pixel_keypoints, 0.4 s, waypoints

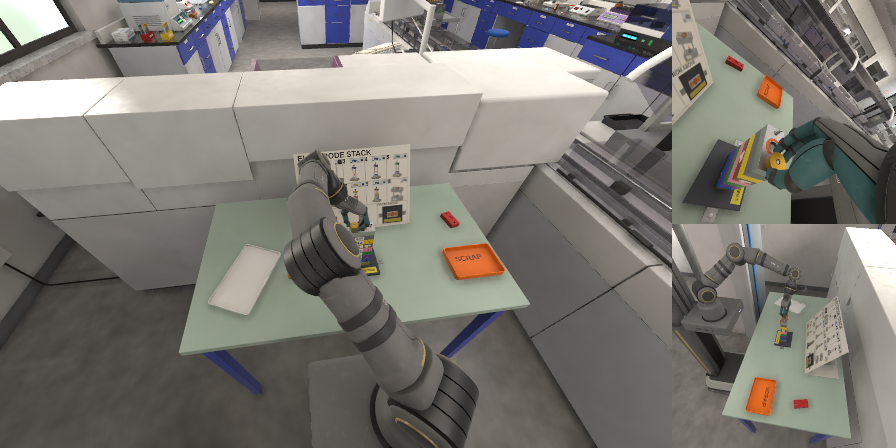R 52 3 745, -1 67 74, 97 20 -16, 18, tips 13 24 104, 20 55 105, 5 54 104. Base. Head -8 48. Camera 763, 0 -67 -74

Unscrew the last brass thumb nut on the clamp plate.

R520452500515502489520497511t501518494i498488496m500493497 B500500500
